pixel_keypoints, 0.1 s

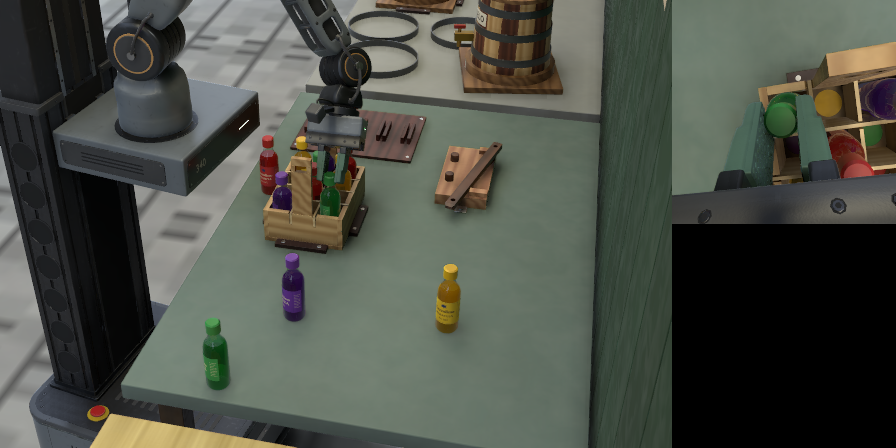R -9 -84 1660, -13 99 0, -97 -13 20, 20. Base. Camera 993, -1 -83 -56

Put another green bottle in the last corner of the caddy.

R503332504509438503479431505 B500500500
